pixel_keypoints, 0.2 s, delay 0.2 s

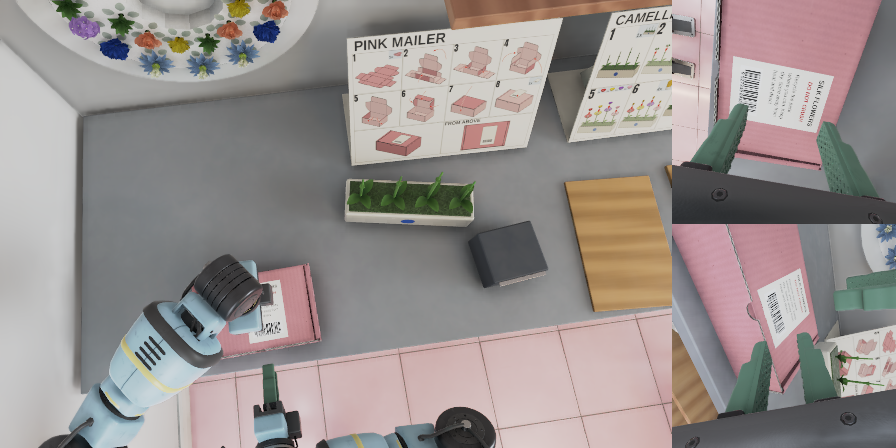R -119 274 836, -16 -71 69, -6 -69 -72, 24. L -149 146 842, 0 28 96, -14 -95 27, 60. Base. Camera 1015, 0 -27 -96

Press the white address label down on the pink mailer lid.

R438827500 L396577453409561460412628459 B500500500
